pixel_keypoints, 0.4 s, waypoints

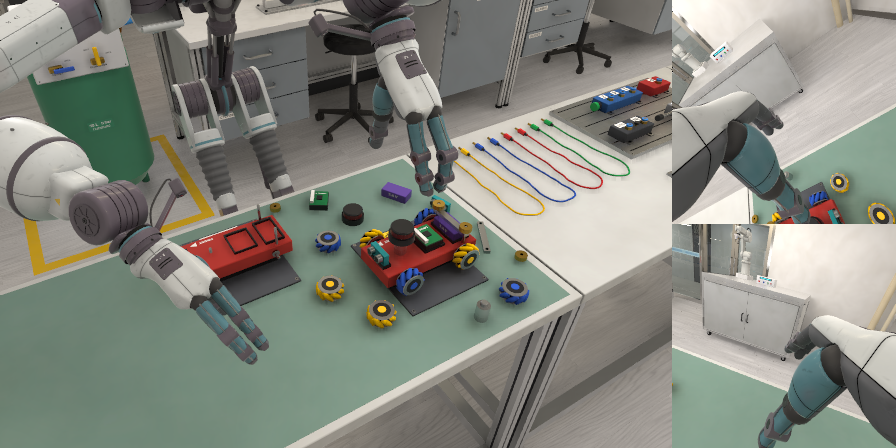R -151 152 800, 49 70 51, 51 25 -83, 119, tips 21 -14 152, 30 130 154, 6 130 155. L 102 -98 805, 1 77 64, -50 -55 67, 119, tips 22 14 152, 30 -130 154, 6 -130 154. Base. Camera 780, -1 -77 -64

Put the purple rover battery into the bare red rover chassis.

R458529520446593510520623570t500500500i500500500m500500500 L572295500541374500594438500 B500500500
